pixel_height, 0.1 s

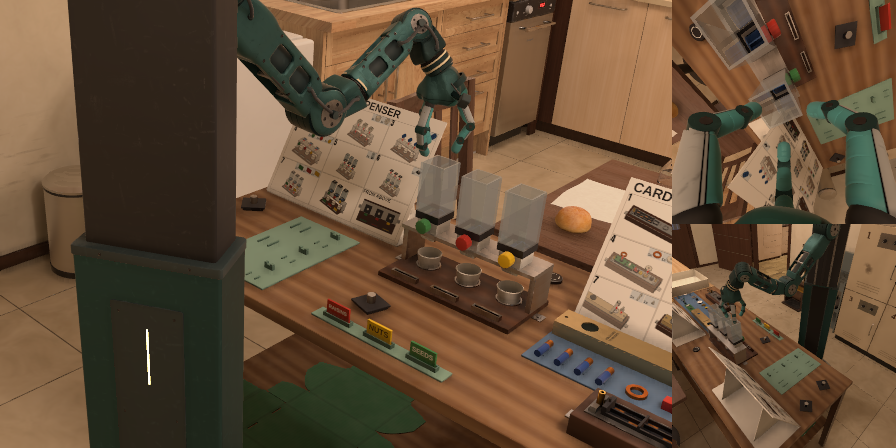R 237 595 1637, 1 100 0, -99 1 16, 61, tips 0 -39 153, 34 20 152, -34 20 153. Base. Camera 883, 2 43 90, 100 -6 0

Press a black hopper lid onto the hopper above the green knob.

R410137292500485501485t500506499i494496499m507496498 B500500500
